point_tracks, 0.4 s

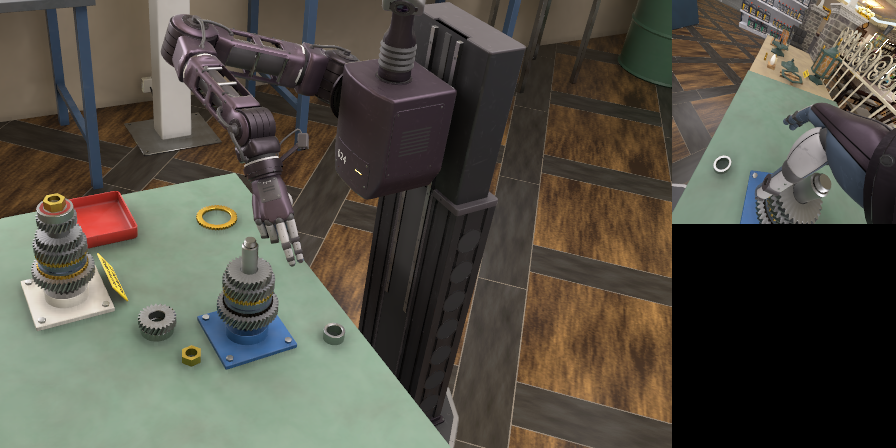R -75 29 1285, 21 79 58, 17 55 -82, 81, tips 12 -11 103, 20 89 104, 5 90 105, -8 34 55, -18 32 50. Base. Camera 992, 10 -81 -58
0: (272.8, 181.7, 1.216)
1: (287.2, 223.7, 1.326)
2: (294.5, 257.7, 1.244)
3: (0.012, -0.011, 0.103)
4: (0.020, 0.089, 0.104)
5: (0.005, 0.090, 0.105)
6: (-0.008, 0.034, 0.055)
7: (-0.018, 0.032, 0.050)
base: (0.000, 0.000, 0.000)

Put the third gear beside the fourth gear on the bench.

0: (227.6, 171.5, 1.203)
1: (248.8, 214.0, 1.314)
2: (253.8, 247.6, 1.231)
3: (0.013, -0.010, 0.103)
6: (-0.009, 0.034, 0.055)
